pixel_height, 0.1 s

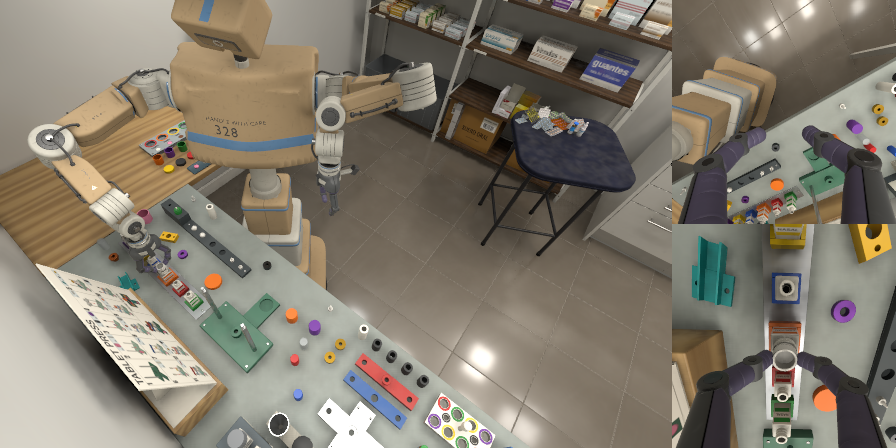R -542 991 558, 0 100 0, 64 0 77, 21, tips 0 -18 146, 0 20 146. L 7 779 658, 0 100 -1, 38 -1 -93, 37, tips 0 27 146, 0 -27 147. Base. Camera 1081, 3 80 60, 100 -4 0

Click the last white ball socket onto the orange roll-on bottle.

R158265088500500500485t500502499i500496499 L327204301500500500501t500499500i500500500 B500500500
